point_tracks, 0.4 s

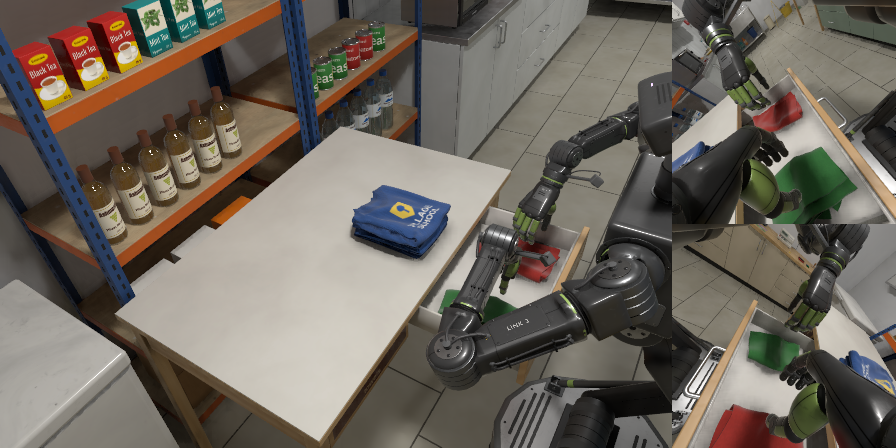R 548 25 1429, 11 76 64, -76 48 -45, 50, tips 15 14 124, 21 79 126, 4 80 125, -12 80 121, -27 82 109. L 427 144 1308, 5 81 59, -50 53 -69, 49, tips 15 -15 124, 21 -79 125, 4 -79 125, -13 -79 122, -27 -81 109. Base. Camera 1872, -10 -76 -64
0: (542.4, 197.3, 1.352)
1: (543.4, 226.0, 1.444)
2: (528.4, 238.5, 1.413)
3: (0.015, 0.014, 0.124)
4: (0.021, 0.079, 0.126)
5: (0.004, 0.080, 0.125)
6: (-0.012, 0.080, 0.121)
7: (-0.027, 0.082, 0.109)
10: (513.5, 242.7, 1.237)
11: (502.3, 288.9, 1.284)
12: (509.9, 272.3, 1.331)
13: (0.015, -0.015, 0.124)
14: (0.021, -0.079, 0.125)
15: (0.004, -0.079, 0.125)
16: (-0.013, -0.079, 0.122)
17: (-0.027, -0.081, 0.109)
base: (0.000, 0.000, 0.000)

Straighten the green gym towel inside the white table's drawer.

0: (542.6, 197.4, 1.352)
1: (543.5, 226.1, 1.444)
2: (528.5, 238.6, 1.413)
10: (513.6, 242.8, 1.237)
11: (502.4, 288.9, 1.284)
12: (510.0, 272.4, 1.331)
13: (0.015, -0.016, 0.125)
15: (0.004, -0.078, 0.125)
16: (-0.012, -0.079, 0.122)
17: (-0.027, -0.080, 0.109)
base: (-0.100, 0.040, 0.002)
